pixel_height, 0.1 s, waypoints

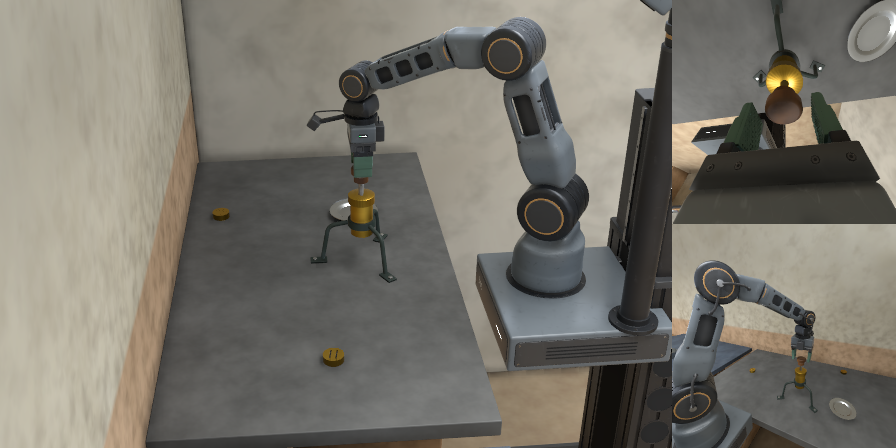R 33 831 1732, -1 100 0, -7 0 100, 62. Base. Camera 1069, -1 49 87, 100 3 0

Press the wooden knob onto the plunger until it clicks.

R362156255 B500500500
